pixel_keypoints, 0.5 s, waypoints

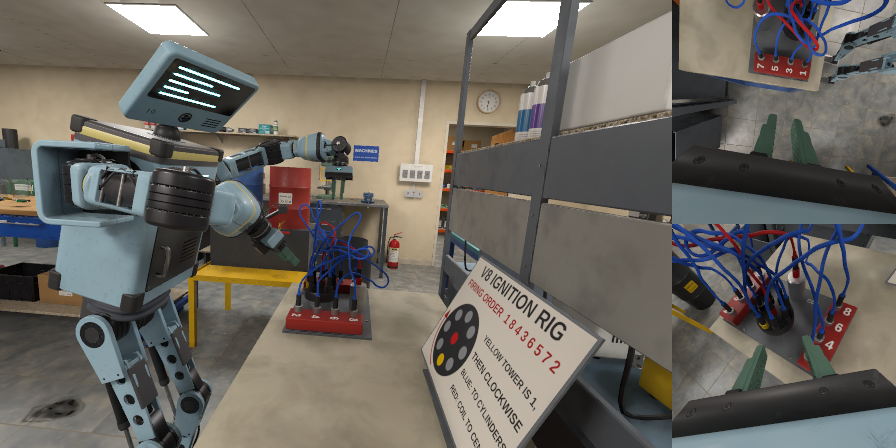R -137 102 962, 52 66 54, 62 15 -77, 50. L 6 -114 1336, -8 99 -10, -99 -7 14, 21. Base. Camera 455, 5 -99 -16

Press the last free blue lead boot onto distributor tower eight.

R421503378437543397455552403 L503414500495457500505457500 B500500500
